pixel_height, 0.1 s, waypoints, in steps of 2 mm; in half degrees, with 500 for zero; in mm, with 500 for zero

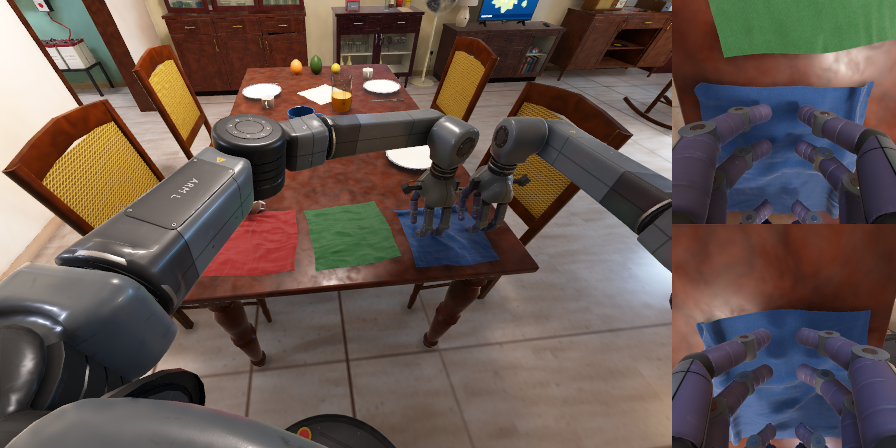R 398 557 546, 0 100 0, 10 0 -99, 27, tips 22 -23 176, 22 23 176, -22 23 176, -22 -23 176. L 252 558 531, 0 100 0, -10 0 100, 27, tips 22 23 176, 22 -23 176, -22 -23 176, -22 23 176. Camera 1374, 0 72 69, 100 0 0

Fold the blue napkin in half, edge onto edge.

R468227393502501500501t500501500i500500500m500501500r500500500 L421231393500500499501t500500500i500499500m500499500r500500500
